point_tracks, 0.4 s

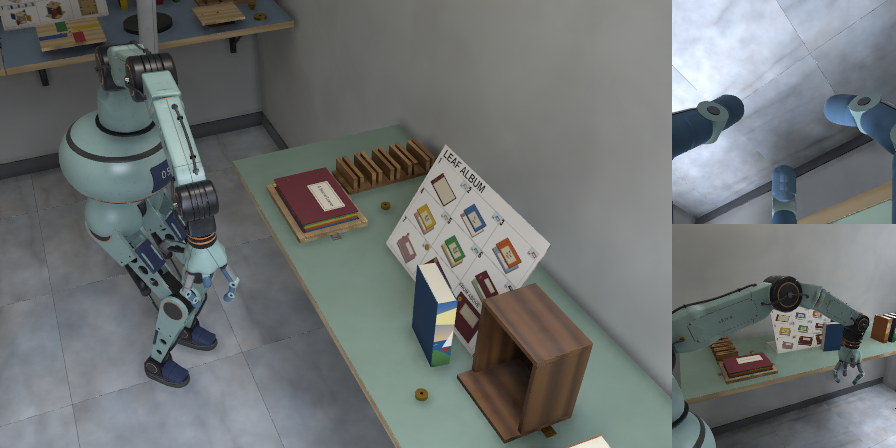R -277 153 1625, 0 79 61, 67 -45 59, 60, tips 0 -38 147, 33 19 147, -33 19 147. Base. Camera 1198, 0 -79 -61
0: (203.2, 250.3, 1.552)
1: (195.1, 301.6, 1.602)
2: (223.0, 283.2, 1.648)
3: (0.000, -0.038, 0.147)
4: (0.033, 0.019, 0.147)
5: (-0.033, 0.019, 0.147)
base: (0.000, 0.000, 0.000)

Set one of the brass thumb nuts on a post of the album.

0: (203.2, 250.2, 1.552)
1: (195.2, 301.5, 1.602)
2: (223.0, 283.1, 1.649)
base: (0.032, -0.064, 0.083)
